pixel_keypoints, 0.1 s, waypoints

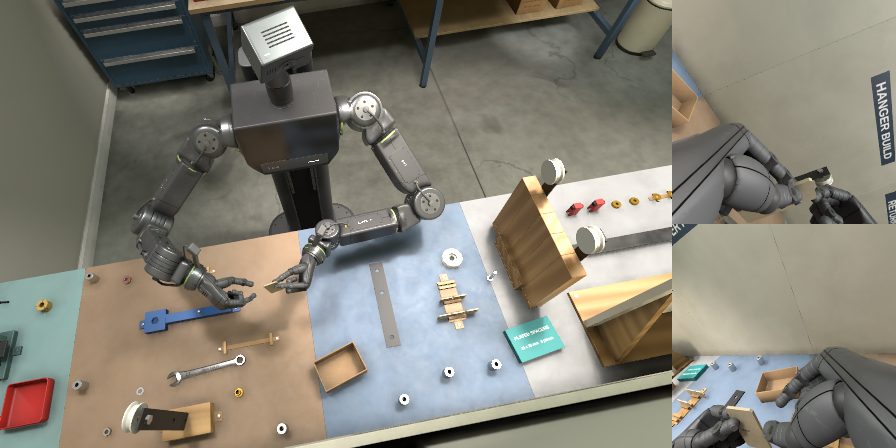R -204 158 919, 84 -5 55, 29 88 -37, 7, tips 12 25 104, 13 53 105, 5 37 62, -8 34 56, -18 33 50. L -141 147 943, -89 19 -42, -33 -90 29, 0, tips 13 -34 105, 15 -44 106, 5 -38 55, -8 -35 48, -18 -35 44. Base. Camera 1098, -5 -47 -88

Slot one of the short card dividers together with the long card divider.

R369605506418587507421603507t500500500i500501500m500500500r500500500l500500499 L486569500441580501443595499t503488496i501509497m500500500r500500500l500501501 B500500500
